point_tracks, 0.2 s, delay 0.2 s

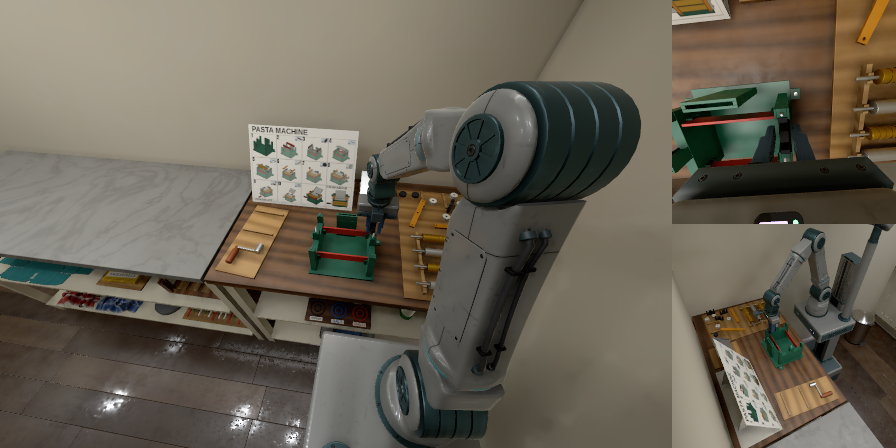R 118 14 705, 0 66 75, 99 10 -9, 24. Base. Camera 657, 0 -66 -75
0: (377.8, 199.3, 0.615)
1: (365.5, 226.8, 0.707)
2: (379.4, 228.3, 0.703)
base: (0.000, 0.000, 0.000)

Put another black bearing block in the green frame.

0: (382.2, 190.7, 0.599)
1: (369.0, 220.0, 0.691)
2: (383.3, 221.6, 0.686)
